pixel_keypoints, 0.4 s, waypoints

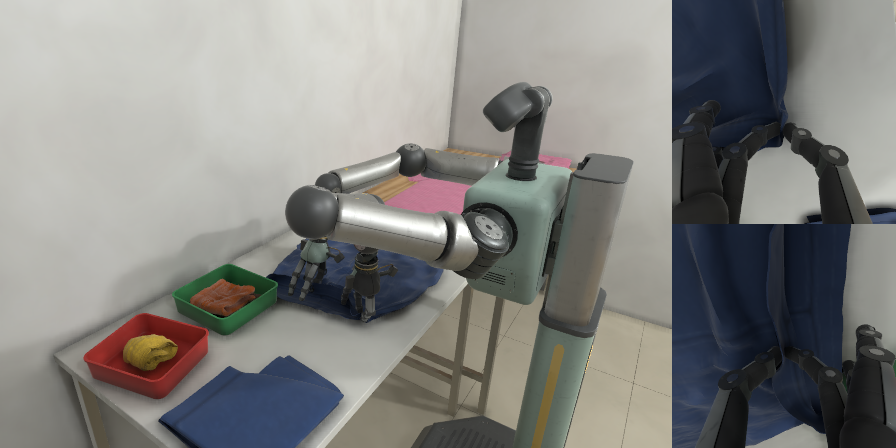R -67 185 1386, -10 95 28, -56 18 -81, 0, tips 0 -9 146, 23 85 142, 0 8 148, -23 78 145. L 73 243 1244, -2 89 45, 38 43 -82, 0, tips 0 7 146, 23 -78 145, 0 -10 148, -23 -78 145. Base. Camera 764, 0 -91 -41

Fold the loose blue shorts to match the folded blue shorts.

R477536488t500529482i500495501m500460471r500499500 L528577500t500473484i500500500m500540473r500500500 B500500500
